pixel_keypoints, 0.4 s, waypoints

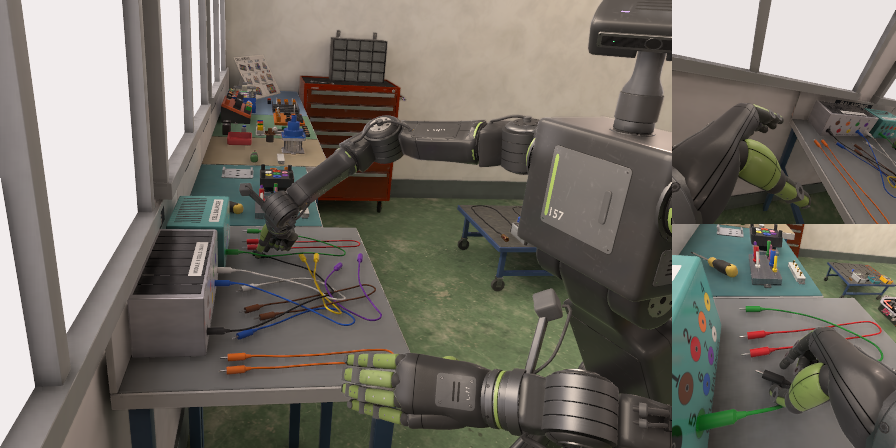R -185 69 1408, -47 74 48, 39 -32 87, 14, tips 15 26 124, 15 67 125, 6 43 74, -10 40 66, -21 39 59. L 73 182 683, -33 19 92, 93 20 30, 96, tips 15 12 123, 21 -106 124, 4 -106 125, -13 -107 122, -28 -104 102. Base. Camera 602, 6 -93 -36

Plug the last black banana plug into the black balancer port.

R447491500424546503429540498t500505500i500496500m500500499r500500500l501500499 L609727499 B500500500
